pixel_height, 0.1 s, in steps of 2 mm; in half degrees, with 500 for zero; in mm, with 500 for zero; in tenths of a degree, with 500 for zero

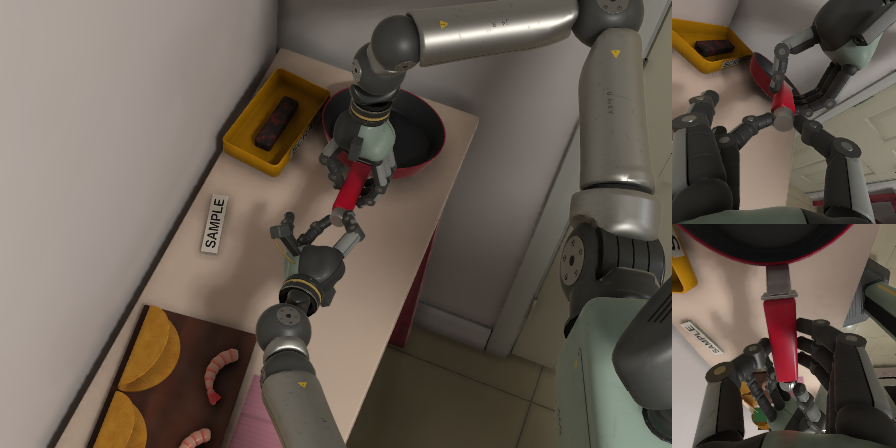R 122 1446 973, -9 97 -21, 94 1 -35, 24, tips 0 -22 145, 23 20 146, 0 20 146, -23 21 146. L 96 1438 900, 33 22 92, 79 -60 -14, 20, tips 0 19 144, 23 -79 145, 0 -18 146, -23 -78 145. Base. Camera 2426, 6 85 53, 100 -7 0

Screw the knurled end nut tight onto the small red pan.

R352184490500500500485t500525490i500485494m500485494r500486495 L336220495502502507485t500475488i500500500m500537479r500500500 B500500500
